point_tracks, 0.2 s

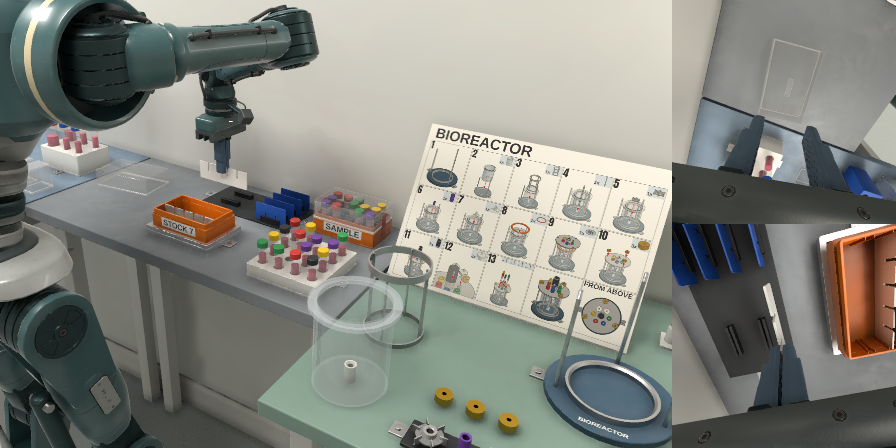R -249 -126 1291, -5 90 44, -50 36 -79, 1. L -498 -284 1372, -5 90 44, -35 40 -85, 40. Base. Camera 578, 5 -90 -44
0: (219.7, 112.4, 1.238)
1: (224.9, 164.5, 1.300)
2: (218.8, 167.2, 1.283)
10: (116.1, 48.9, 1.319)
11: (113.6, 104.5, 1.347)
12: (130.3, 98.8, 1.397)
base: (0.000, 0.000, 0.000)

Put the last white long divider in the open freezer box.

0: (202.7, 119.4, 1.191)
1: (208.7, 173.2, 1.252)
2: (202.2, 176.0, 1.236)
10: (116.0, 48.8, 1.319)
11: (113.6, 104.4, 1.347)
12: (130.3, 98.7, 1.397)
